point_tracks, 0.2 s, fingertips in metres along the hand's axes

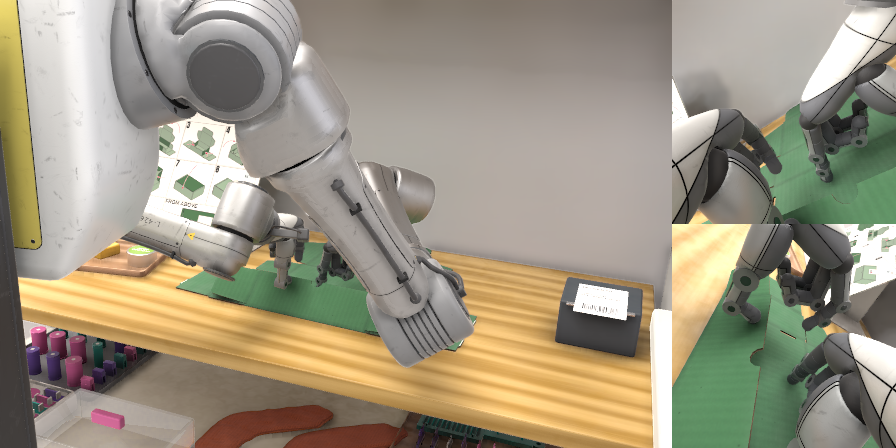R 15 123 1300, -3 94 34, -74 -24 62, 73, tips 9 -11 132, 16 109 135, 6 47 80, -11 43 71. L -74 83 1297, 10 81 58, -24 59 -78, 30, tips 15 -18 121, 16 -83 124, 7 -47 80, -11 -44 71. Base. Camera 540, 3 -95 -31
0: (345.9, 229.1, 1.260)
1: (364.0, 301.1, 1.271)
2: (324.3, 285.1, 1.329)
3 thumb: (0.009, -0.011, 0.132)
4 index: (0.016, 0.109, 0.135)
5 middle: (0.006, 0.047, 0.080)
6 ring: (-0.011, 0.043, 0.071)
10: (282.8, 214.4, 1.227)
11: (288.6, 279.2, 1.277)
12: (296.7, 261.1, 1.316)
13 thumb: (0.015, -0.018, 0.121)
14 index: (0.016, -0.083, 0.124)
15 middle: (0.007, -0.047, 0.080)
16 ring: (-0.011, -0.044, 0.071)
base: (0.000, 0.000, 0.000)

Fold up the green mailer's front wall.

0: (346.3, 238.7, 1.263)
1: (360.0, 309.4, 1.278)
2: (326.8, 295.5, 1.326)
3 thumb: (0.009, -0.006, 0.133)
4 index: (0.019, 0.097, 0.138)
5 middle: (0.006, 0.047, 0.081)
10: (283.6, 218.6, 1.233)
11: (289.5, 281.9, 1.285)
12: (296.7, 265.0, 1.321)
13 thumb: (0.015, -0.023, 0.124)
14 index: (0.016, -0.082, 0.124)
15 middle: (0.007, -0.047, 0.081)
16 ring: (-0.011, -0.043, 0.071)
